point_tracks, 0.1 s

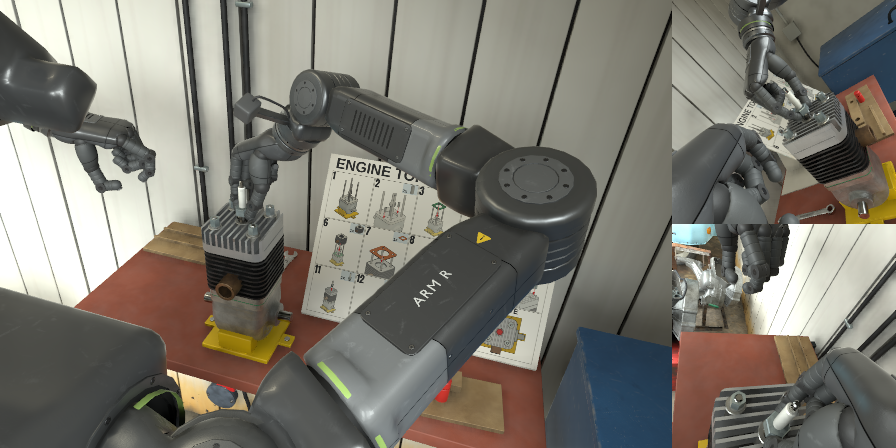R -139 -25 756, -25 90 35, -64 -43 64, 7, tips 14 31 124, 16 62 125, 7 45 63, -10 43 56, -22 42 51. L -315 -58 778, 33 81 49, -95 29 15, 17, tips 17 -24 106, 17 -69 108, 6 -44 74, -10 -40 66, -21 -39 59. Base. Camera 633, 5 -85 -52
0: (258.6, 129.5, 0.714)
1: (247.7, 209.9, 0.748)
2: (238.3, 202.6, 0.765)
3: (0.014, 0.031, 0.124)
4: (0.016, 0.062, 0.125)
5: (0.007, 0.045, 0.063)
6: (-0.010, 0.043, 0.056)
7: (-0.022, 0.042, 0.051)
10: (89.2, 115.6, 0.719)
11: (122.6, 189.4, 0.781)
12: (143.7, 182.2, 0.775)
13: (0.017, -0.024, 0.106)
14: (0.017, -0.069, 0.108)
15: (0.006, -0.044, 0.074)
16: (-0.010, -0.040, 0.066)
17: (-0.021, -0.039, 0.059)
base: (0.000, 0.000, 0.000)

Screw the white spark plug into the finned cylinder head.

0: (258.4, 130.3, 0.715)
1: (247.4, 210.6, 0.748)
2: (238.1, 203.1, 0.766)
3: (0.014, 0.030, 0.124)
4: (0.015, 0.062, 0.125)
6: (-0.010, 0.042, 0.056)
7: (-0.021, 0.042, 0.051)
10: (89.2, 115.3, 0.719)
11: (122.5, 189.1, 0.781)
12: (143.6, 182.0, 0.775)
14: (0.017, -0.069, 0.107)
